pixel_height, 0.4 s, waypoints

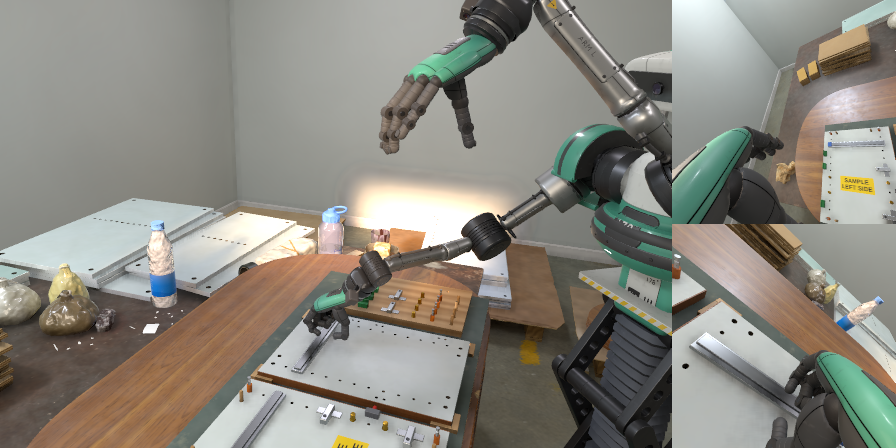R -6 656 1045, 0 100 1, -94 -1 35, 18, tips 17 24 106, 17 70 110, 6 43 74, -10 40 66, -22 39 59. L 127 117 672, 0 100 0, 97 0 24, 96, tips 15 12 123, 21 -106 124, 4 -106 125, -13 -107 122, -28 -104 102. Base. Camera 884, 1 33 94, 100 -2 0

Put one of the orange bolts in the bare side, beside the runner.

R340317269500510500495t501503500i501496498m500500500r500500500l500500500 L429140768 B500500500
